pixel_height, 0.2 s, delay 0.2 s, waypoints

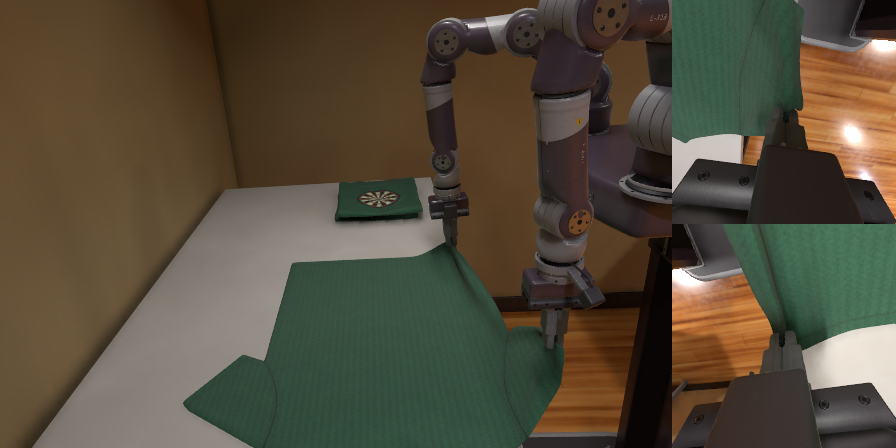R 253 597 1205, 7 100 -2, -100 7 6, 5. L 314 536 693, 2 100 1, 100 -2 -6, 4. Base. Camera 657, -3 40 92, 100 8 0

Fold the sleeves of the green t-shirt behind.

R444235072500500499497 L520318160499501503497 B500500500
